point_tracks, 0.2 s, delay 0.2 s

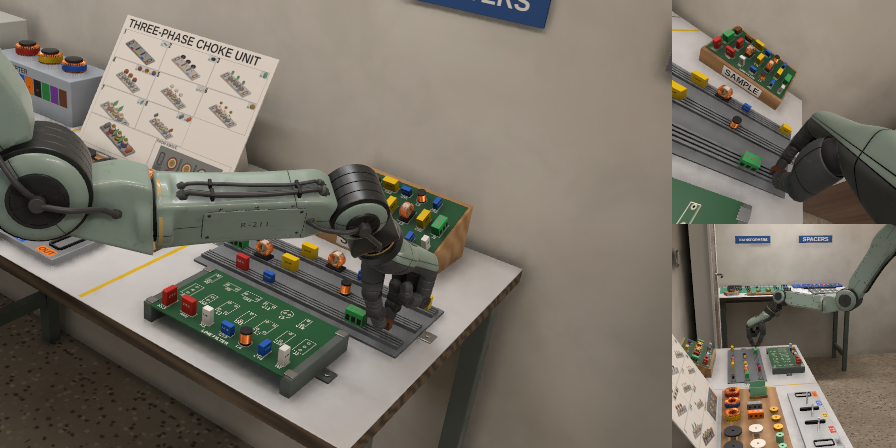R 73 133 1057, -9 88 47, 69 -29 66, 0, tips 20 43 148, 23 66 150, 8 52 82, -13 49 73. Base. Camera 628, 12 -89 -45
0: (396.0, 243.0, 1.001)
1: (381.1, 317.4, 1.051)
2: (390.0, 312.2, 1.064)
3: (0.020, 0.043, 0.148)
4: (0.023, 0.066, 0.150)
5: (0.008, 0.052, 0.082)
6: (-0.013, 0.049, 0.073)
base: (0.000, 0.000, 0.000)

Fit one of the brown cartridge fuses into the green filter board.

0: (359.0, 214.0, 1.001)
1: (345.3, 289.2, 1.052)
2: (357.4, 286.3, 1.062)
3: (0.022, 0.059, 0.143)
4: (0.025, 0.050, 0.143)
5: (0.008, 0.052, 0.077)
6: (-0.013, 0.050, 0.069)
